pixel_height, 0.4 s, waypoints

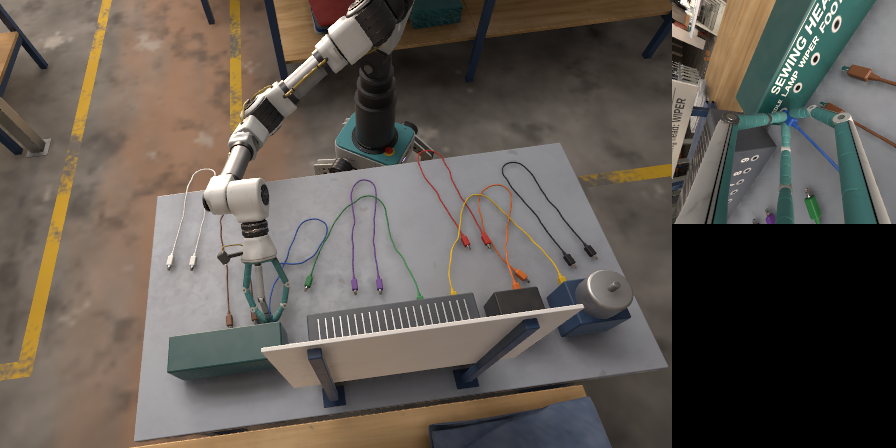R -210 977 294, 9 63 -78, -7 78 62, 7, tips 0 -1 196, 11 10 198, -10 10 198. Base. Camera 1039, -5 87 49, 100 6 0

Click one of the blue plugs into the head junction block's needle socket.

R269321060499500500521t500506498i463485481m537485482 B500500500
